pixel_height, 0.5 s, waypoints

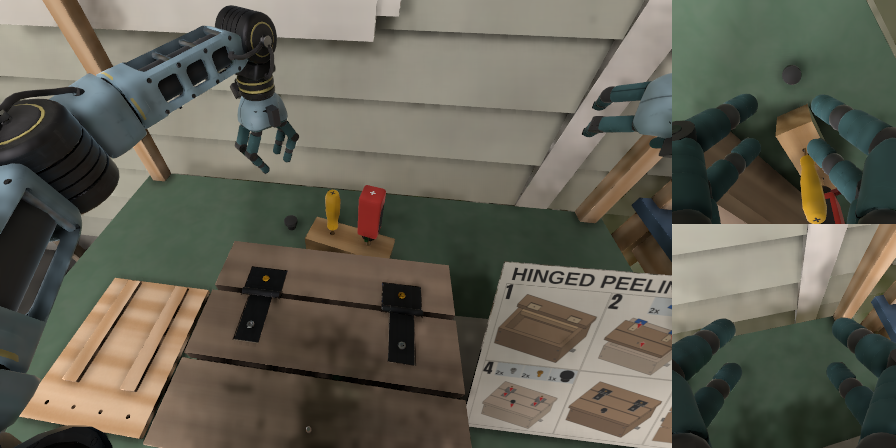R 407 220 372, 28 62 73, 94 -1 -35, 65, tips 19 -41 131, 19 41 131, -19 41 131, -19 -41 131. L -134 372 499, 0 100 -1, 74 1 67, 36, tips 19 26 131, 19 -26 131, -19 -26 131, -19 26 131. Base. Head 8 49. Camera 581, 0 76 65, 100 0 0

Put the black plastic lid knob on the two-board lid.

R633122363500500500501i500500500m500500500 L269157210500500500501t500500500i500500500m500499500r500500500 B516499500
